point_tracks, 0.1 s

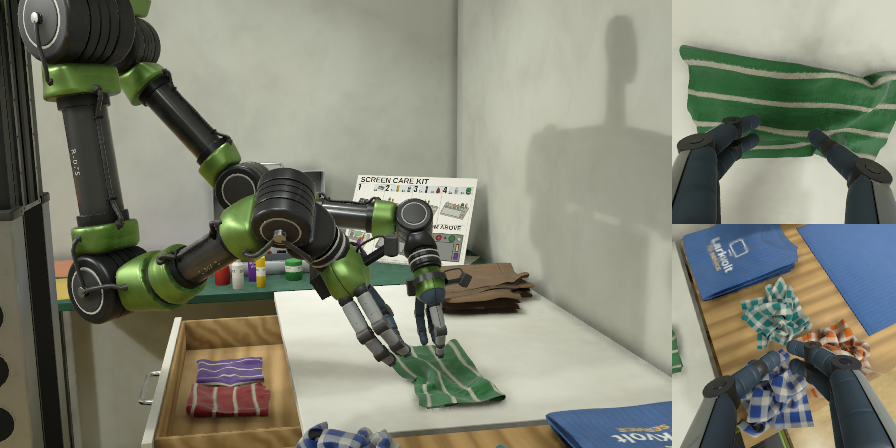R 76 159 941, 55 83 -2, -22 12 -97, 8, tips 0 -13 146, 12 11 147, -12 12 147. L 188 227 1396, 12 97 21, 14 19 -97, 52, tips 0 35 145, 12 -34 147, -12 -34 146. Base. Camera 1326, -2 -99 -17
0: (342.9, 268.5, 0.944)
1: (395.7, 343.2, 0.954)
2: (392.6, 349.3, 0.927)
3: (0.000, -0.013, 0.146)
4: (0.012, 0.011, 0.147)
5: (-0.012, 0.012, 0.147)
10: (427.7, 281.9, 1.371)
11: (438.6, 348.5, 1.361)
12: (428.5, 335.4, 1.431)
13: (0.000, 0.035, 0.145)
14: (0.012, -0.034, 0.147)
15: (-0.012, -0.034, 0.146)
base: (0.000, 0.000, 0.000)

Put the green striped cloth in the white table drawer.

0: (342.5, 268.4, 0.943)
1: (395.3, 343.1, 0.954)
2: (392.3, 349.2, 0.927)
3: (0.000, -0.013, 0.145)
4: (0.012, 0.012, 0.147)
5: (-0.012, 0.012, 0.146)
10: (432.4, 292.7, 1.370)
11: (442.1, 359.5, 1.361)
12: (431.7, 345.3, 1.431)
14: (0.012, -0.034, 0.146)
